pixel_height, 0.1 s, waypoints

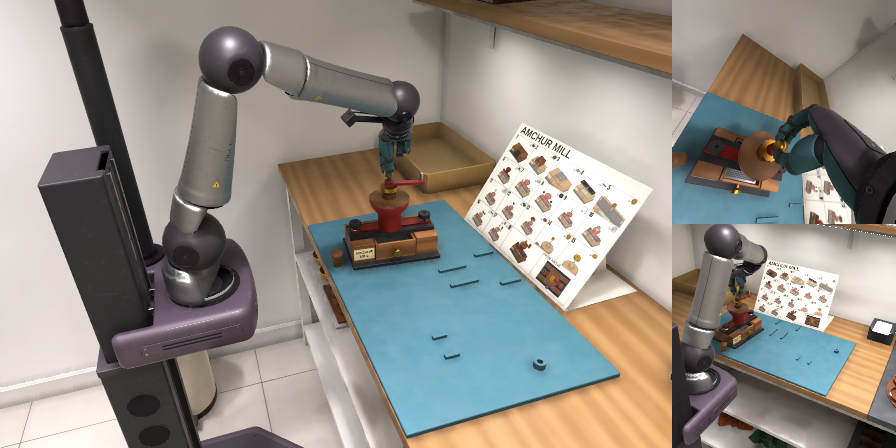R 96 512 1095, 1 100 4, 0 -4 100, 13, tips 15 34 124, 24 60 125, 7 63 125, -10 43 56, -22 42 51. Base. Camera 748, -3 51 86, 100 5 0

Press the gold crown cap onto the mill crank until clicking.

R387171234500500500488t503519493i498489496m500492497r500499500l501500500 B500500500
